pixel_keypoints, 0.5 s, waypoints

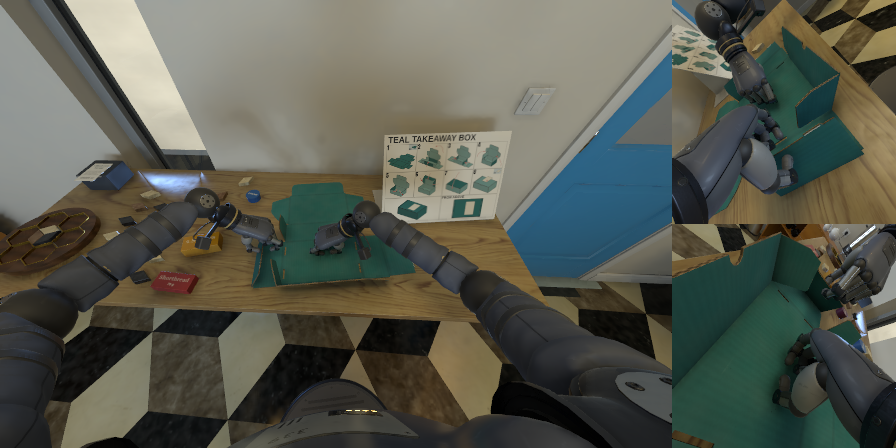R -28 99 736, -3 54 84, -99 7 -8, 6, tips 16 32 103, 18 63 103, 6 43 73, -10 40 64, -21 39 58. L -210 81 674, 0 65 76, -100 6 -5, 14, tips 18 -26 108, 17 -67 108, 6 -43 74, -10 -40 66, -22 -39 60. Base. Head -6 49. Camera 615, 0 -66 -75

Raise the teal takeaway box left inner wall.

R491523522497548518487550518t501495504i499504505m500500499r500500500l500500501 L409509476418537500426536499t499498499i501510500m500500500l500500500 B500500500
